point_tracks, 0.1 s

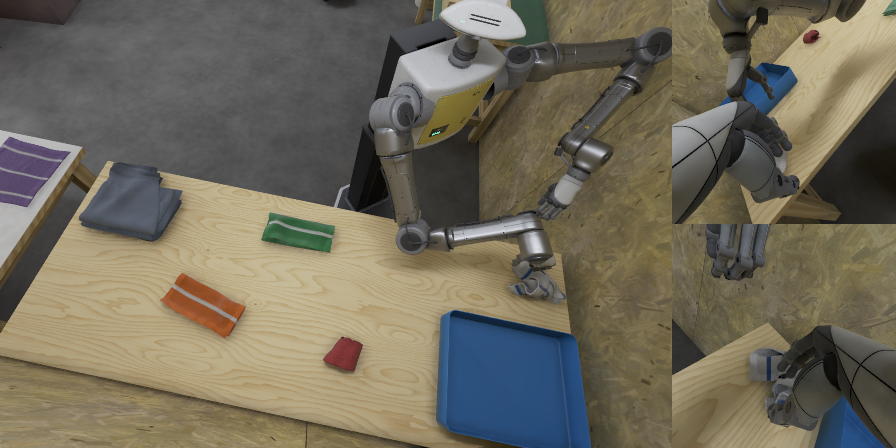R 646 131 1081, -8 42 91, 99 -4 10, 45, tips 14 20 134, 25 82 135, 7 82 135, -11 82 131. L 735 -60 1135, -8 42 91, 48 -78 40, 35, tips 14 -25 134, 25 -76 135, 6 -76 135, -11 -77 131. Base. Camera 1150, 8 -42 -90
0: (546.8, 249.4, 0.972)
1: (513.8, 261.7, 1.077)
2: (531.5, 260.7, 1.084)
3: (0.014, 0.020, 0.134)
4: (0.025, 0.082, 0.135)
5: (0.007, 0.082, 0.135)
6: (-0.011, 0.082, 0.131)
10: (562.7, 189.2, 1.027)
11: (540.0, 200.6, 1.146)
12: (536.6, 212.1, 1.124)
13: (0.014, -0.025, 0.134)
14: (0.025, -0.076, 0.135)
15: (0.006, -0.076, 0.135)
16: (-0.011, -0.077, 0.131)
base: (0.000, 0.000, 0.000)

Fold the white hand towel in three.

0: (551.0, 247.9, 0.992)
1: (518.5, 260.4, 1.097)
2: (535.9, 259.2, 1.104)
3: (0.013, 0.020, 0.134)
4: (0.025, 0.081, 0.135)
10: (562.7, 189.2, 1.027)
11: (540.0, 200.6, 1.146)
12: (536.5, 212.1, 1.124)
